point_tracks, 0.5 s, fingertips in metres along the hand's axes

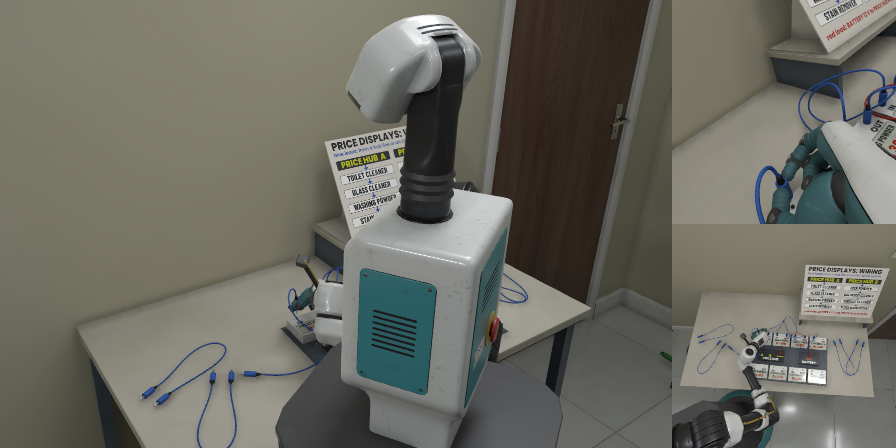R -98 192 1544, -68 44 59, 47 -36 81, 2, tips 18 34 106, 19 57 107, 6 45 62, -10 43 56, -22 42 51. Base. Camera 899, 2 -91 -42
0: (327.9, 284.0, 1.474)
1: (291.9, 305.1, 1.535)
2: (296.7, 300.8, 1.553)
3 thumb: (0.018, 0.034, 0.106)
4 index: (0.019, 0.057, 0.107)
5 middle: (0.006, 0.045, 0.062)
6 ring: (-0.010, 0.043, 0.056)
7 little: (-0.022, 0.042, 0.051)
base: (0.000, 0.000, 0.000)

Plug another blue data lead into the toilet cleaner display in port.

0: (327.7, 289.5, 1.481)
1: (292.1, 310.3, 1.543)
2: (296.4, 306.4, 1.559)
3 thumb: (0.019, 0.038, 0.105)
4 index: (0.020, 0.051, 0.104)
5 middle: (0.007, 0.045, 0.062)
6 ring: (-0.010, 0.042, 0.056)
